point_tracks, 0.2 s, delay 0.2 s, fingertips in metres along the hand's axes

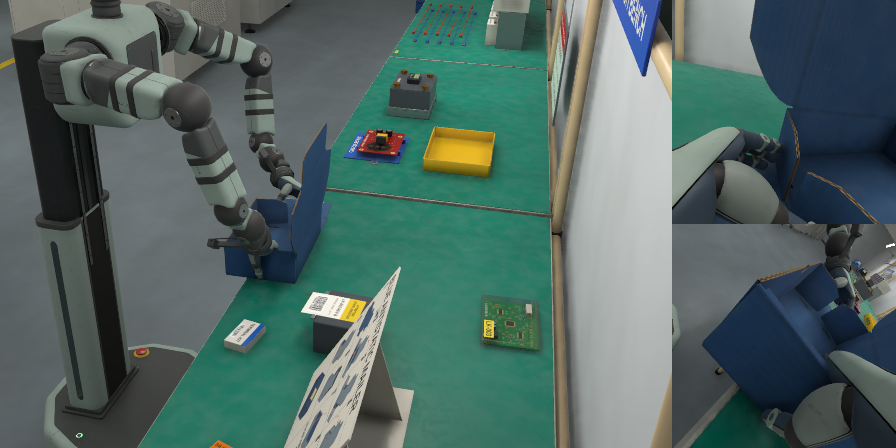R -170 114 1745, 0 88 47, 23 -46 86, 3, tips 13 33 103, 18 48 104, 3 49 104, -10 50 101. L -115 -31 1963, -19 80 -57, -98 -12 17, 81, tips 13 11 103, 18 -89 104, 3 -90 105, -11 -90 102. Base. Camera 940, 2 -88 -47
0: (258.1, 226.7, 1.688)
1: (259.0, 275.5, 1.735)
2: (262.2, 270.2, 1.755)
3 thumb: (0.013, 0.033, 0.103)
4 index: (0.018, 0.048, 0.104)
5 middle: (0.003, 0.049, 0.104)
6 ring: (-0.010, 0.050, 0.101)
10: (300.4, 175.3, 2.031)
11: (271.3, 208.7, 1.971)
12: (309.2, 213.2, 1.955)
13 thumb: (0.013, 0.011, 0.103)
14 index: (0.018, -0.089, 0.104)
15 middle: (0.003, -0.090, 0.105)
16 ring: (-0.011, -0.090, 0.102)
base: (0.000, 0.000, 0.000)

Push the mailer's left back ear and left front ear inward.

0: (257.5, 231.1, 1.692)
1: (258.1, 279.3, 1.740)
2: (260.9, 274.8, 1.757)
3 thumb: (0.017, 0.060, 0.087)
4 index: (0.016, 0.030, 0.096)
5 middle: (0.004, 0.042, 0.100)
6 ring: (-0.010, 0.047, 0.100)
10: (293.4, 186.4, 1.971)
11: (263.2, 221.3, 1.911)
12: (302.3, 226.1, 1.895)
13 thumb: (0.013, 0.010, 0.103)
14 index: (0.018, -0.089, 0.105)
